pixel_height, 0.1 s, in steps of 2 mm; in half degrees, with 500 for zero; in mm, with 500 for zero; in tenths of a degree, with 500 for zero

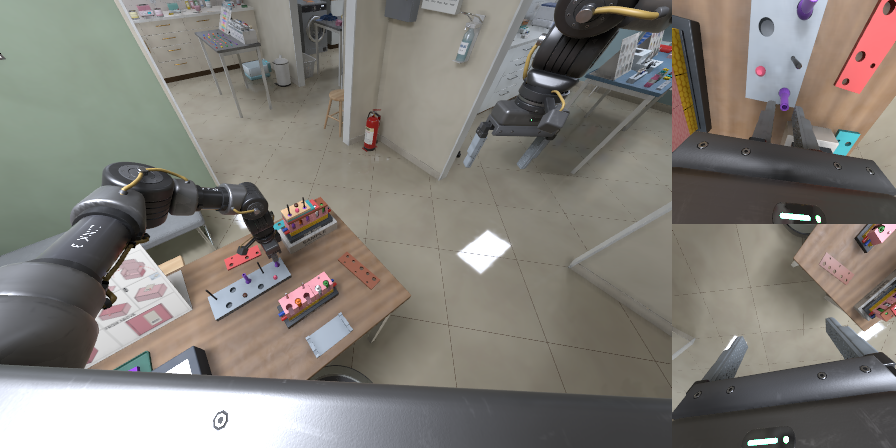R 358 305 420, 0 100 0, -100 0 4, 110. L -233 726 427, 0 100 0, -57 0 82, 25. Base. Camera 1620, 0 78 62, 100 0 0

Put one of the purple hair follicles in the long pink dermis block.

R495161658 L273257438500500500500 B500500500
